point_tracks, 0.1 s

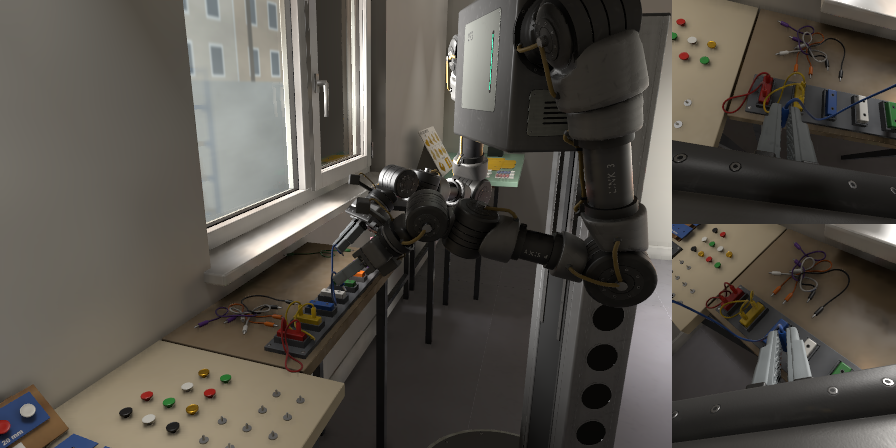R 10 49 1082, -67 73 -15, -45 -23 86, 8. L 12 101 897, -70 56 45, 39 -22 89, 8. Base. Camera 1235, -2 -96 -27
0: (373.2, 206.9, 1.100)
1: (342.3, 245.8, 1.070)
2: (336.8, 242.6, 1.094)
10: (387.6, 241.8, 0.843)
11: (343.7, 273.2, 0.909)
12: (338.2, 277.9, 0.884)
base: (0.000, 0.000, 0.000)

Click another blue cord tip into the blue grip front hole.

0: (373.4, 206.8, 1.101)
1: (341.7, 245.3, 1.074)
2: (337.7, 242.9, 1.092)
10: (387.2, 241.7, 0.844)
11: (342.7, 273.7, 0.907)
12: (338.7, 277.0, 0.889)
base: (0.000, 0.000, -0.001)
